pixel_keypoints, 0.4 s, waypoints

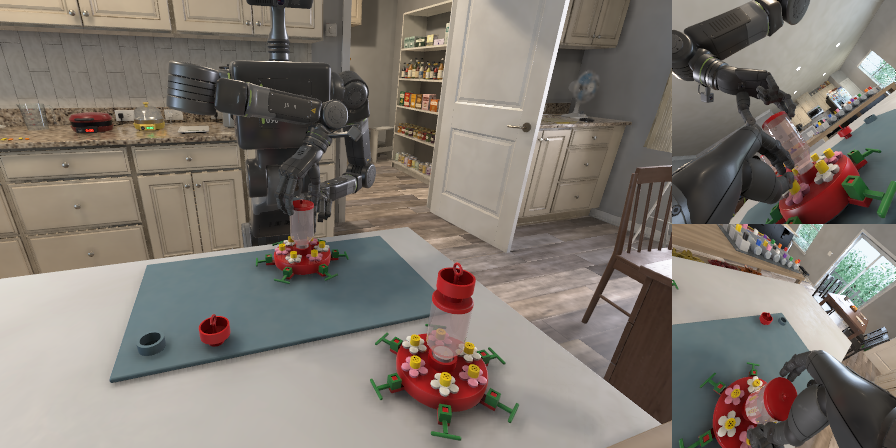R -82 -46 846, -2 92 40, -70 27 -66, 66, tips 15 6 124, 24 87 125, 6 87 125, -10 40 65, -22 39 59. L -68 18 924, 0 84 -54, -3 54 84, 1, tips 15 -40 123, 24 -56 125, 6 -56 125, -10 -40 66, -21 -39 59. Base. Camera 462, 2 -92 -39

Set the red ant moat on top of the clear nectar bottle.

R464395499467462508463478489t500500500i500500500m500501500r500500500l501501499 L475458503474520517473505492t498527504i500501500m500500500r500500499l500500499 B499499500
